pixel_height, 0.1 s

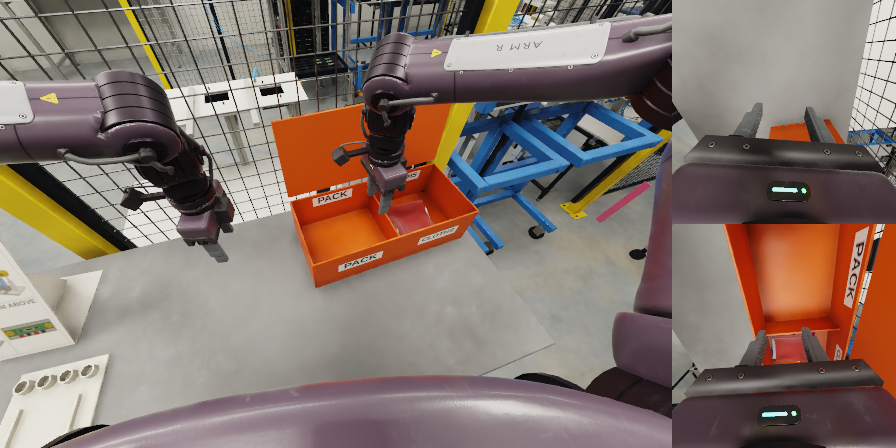R 96 425 391, 3 100 1, -34 0 94, 50. L -227 427 277, 0 100 0, -10 0 99, 61. Base. Head -6 53. Camera 628, 0 80 60, 100 0 0

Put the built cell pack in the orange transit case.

R377199203 L223241201500500500500 B476552514
